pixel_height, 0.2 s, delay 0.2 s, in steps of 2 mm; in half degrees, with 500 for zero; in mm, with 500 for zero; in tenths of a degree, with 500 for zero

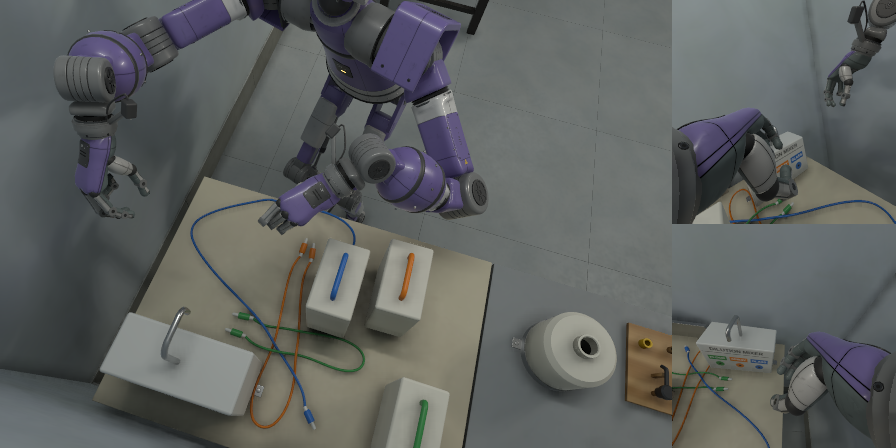R -332 733 366, 37 92 -10, -54 12 -83, 31, tips 15 24 124, 24 70 125, 6 70 125, -10 40 66. L -82 762 356, -58 81 -2, 56 42 71, 16, tips 17 -25 107, 17 -68 107, 6 -44 74, -10 -40 66. Base. Camera 1840, 5 91 41, 100 -5 0

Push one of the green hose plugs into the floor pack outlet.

R133200554500500500501t500500500i500500500m500500500r500500500 L271215539500500500499t500500500i500500500m500500500r500500500 B525441519
